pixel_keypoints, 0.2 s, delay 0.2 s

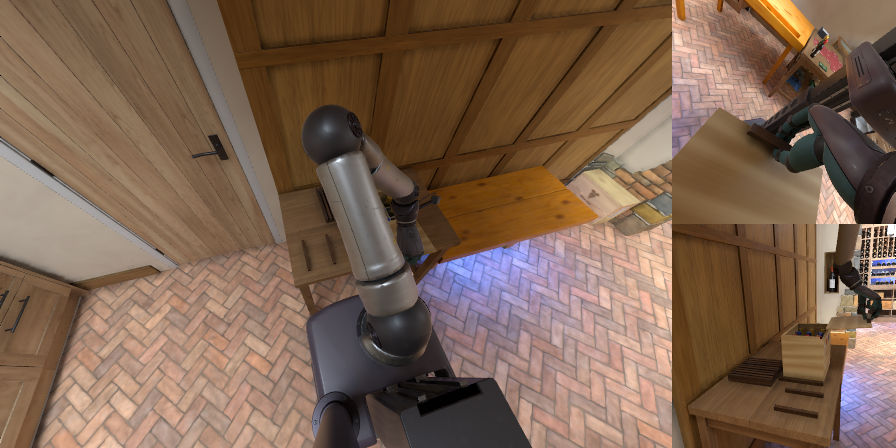R 242 107 779, 0 55 83, 27 80 -53, 10, tips 15 34 124, 23 59 125, 8 59 125, -11 43 56, -22 42 51. Base. Camera 992, 0 -55 -83

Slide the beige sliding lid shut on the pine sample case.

R580516507568540503570547510t503530487i498487494m498486494r500500500l501500500 B499500499
